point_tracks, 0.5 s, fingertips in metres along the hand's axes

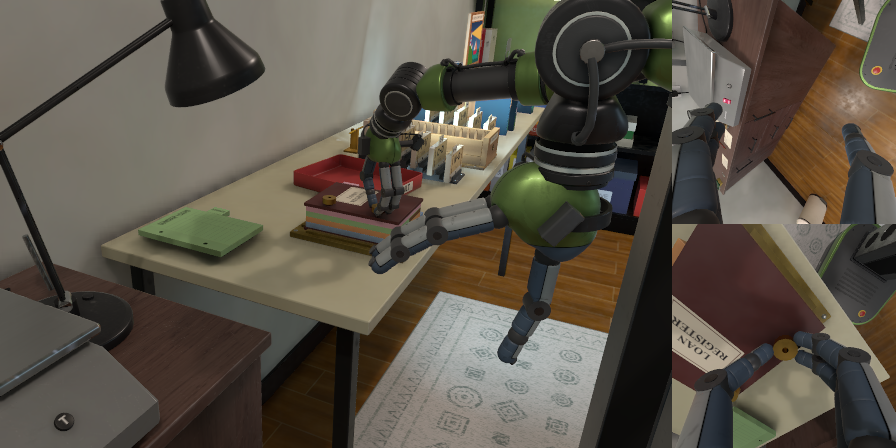R 81 -39 1111, -2 92 39, 45 36 -82, 22, tips 0 -20 144, 12 19 146, -12 19 146. L 101 69 515, -61 70 36, 78 59 18, 126, tips 0 75 145, 12 -74 147, -12 -74 147. Base. Camera 1286, 3 -92 -39
0: (380.8, 141.2, 1.064)
1: (371.8, 199.2, 1.128)
2: (383.0, 206.4, 1.094)
3 thumb: (0.000, -0.020, 0.144)
4 index: (0.012, 0.019, 0.146)
5 middle: (-0.012, 0.019, 0.146)
10: (551.0, 203.6, 0.472)
11: (509.8, 346.6, 0.528)
12: (385.7, 252.6, 0.501)
13 thumb: (0.000, 0.075, 0.145)
14 index: (0.012, -0.074, 0.147)
15 middle: (-0.012, -0.074, 0.147)
base: (0.000, 0.000, 0.000)

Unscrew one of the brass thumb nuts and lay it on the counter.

0: (382.4, 140.9, 1.065)
1: (384.5, 198.8, 1.131)
2: (371.9, 206.2, 1.091)
3 thumb: (0.000, -0.024, 0.145)
4 index: (0.012, 0.021, 0.146)
5 middle: (-0.012, 0.023, 0.147)
10: (550.4, 203.2, 0.472)
11: (509.5, 346.3, 0.529)
12: (385.4, 252.4, 0.502)
